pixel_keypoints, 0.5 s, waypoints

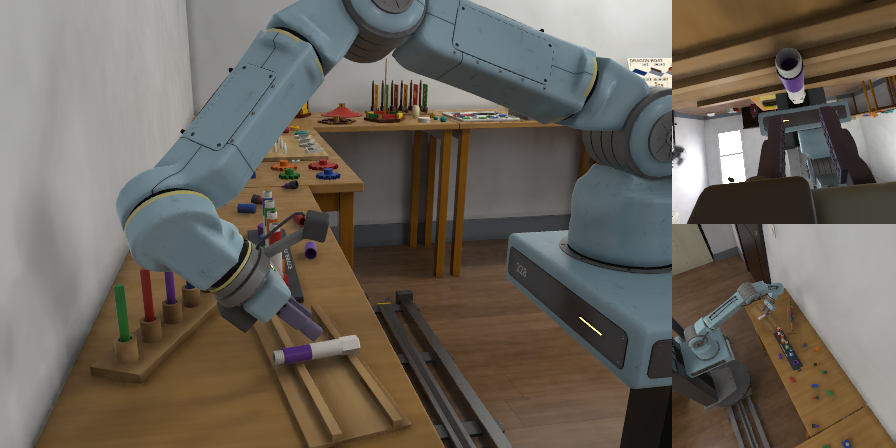R -30 112 632, 66 61 44, -33 -29 90, 31. Base. Camera 361, 0 -95 -30

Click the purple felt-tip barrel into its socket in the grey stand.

R409603535494707534480673532 B500500500
